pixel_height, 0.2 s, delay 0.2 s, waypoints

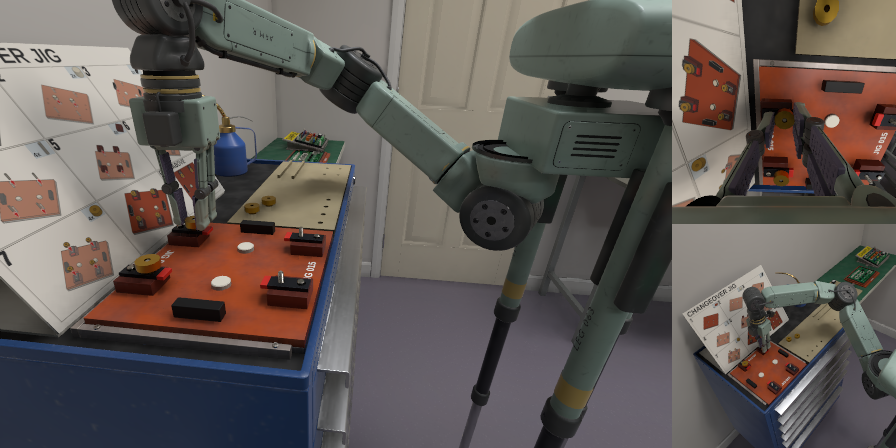R -192 196 445, 0 100 0, 100 0 -7, 23. Base. Camera 260, 1 43 90, 100 -3 0

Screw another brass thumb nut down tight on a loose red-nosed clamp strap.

R191210065500501500510 B500500500
